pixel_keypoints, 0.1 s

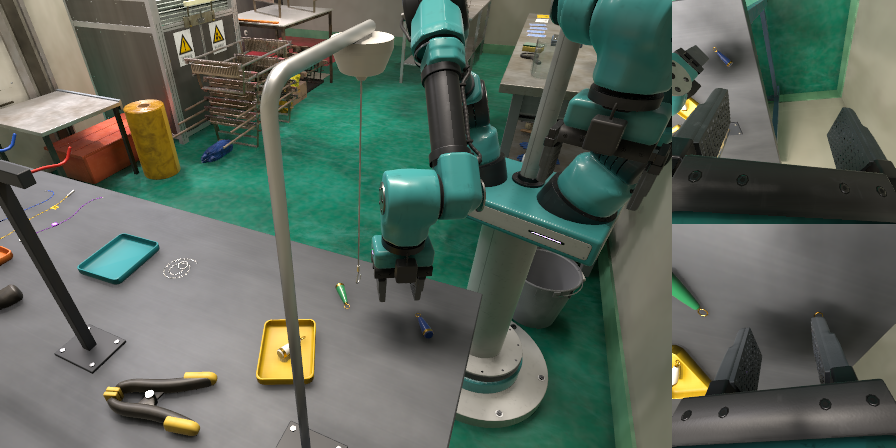R 110 115 727, 2 82 57, 100 -4 3, 50. L 321 -54 521, 1 81 58, 76 37 -54, 94. Camera 579, -1 -81 -58

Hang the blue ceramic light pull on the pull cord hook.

R590532466562617466601609475 L789293500
